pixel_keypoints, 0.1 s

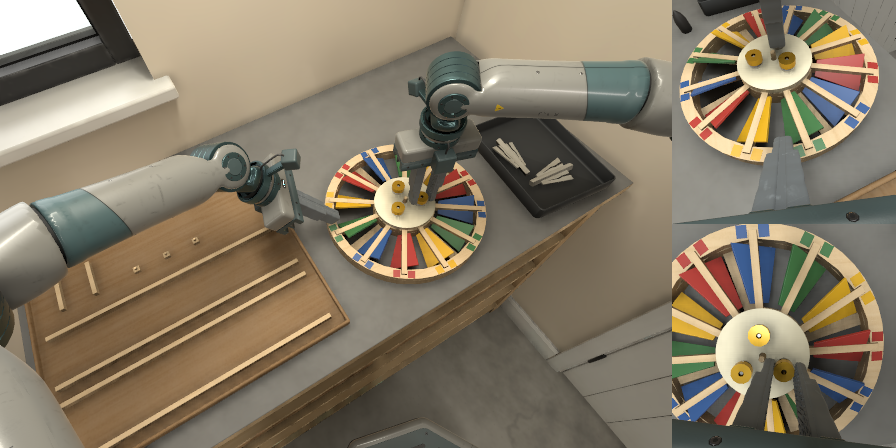R 167 -57 754, 3 51 86, 98 -20 8, 25. L -10 -15 759, 62 26 74, 24 84 -50, 0. Base. Camera 1549, -3 -51 -86

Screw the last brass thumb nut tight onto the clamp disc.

R596395501580453506589458496 L450460504495495504493483504 B500500500
